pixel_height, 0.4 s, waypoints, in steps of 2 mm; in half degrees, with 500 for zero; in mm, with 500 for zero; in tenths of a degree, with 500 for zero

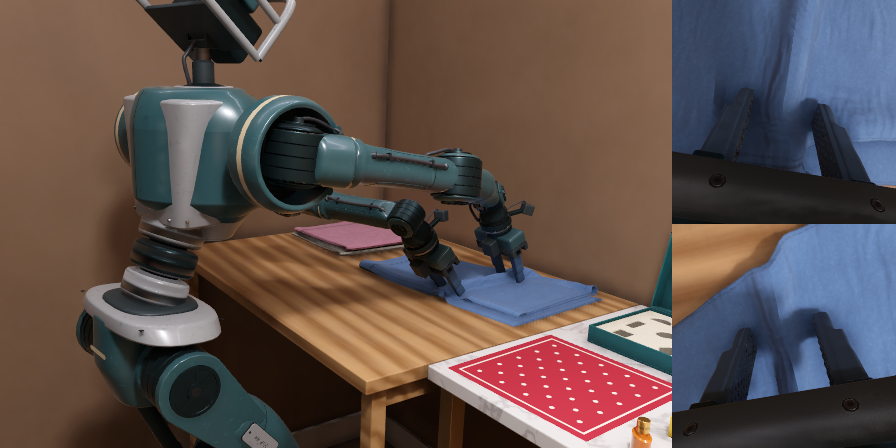R 409 448 1448, 36 90 24, 54 1 -84, 47. L 253 447 1348, 52 79 34, 55 0 -84, 48. Base. Camera 1227, 0 23 97, 100 -2 0

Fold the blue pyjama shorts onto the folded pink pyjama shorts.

R509273388500500500503 L449286389500500500499
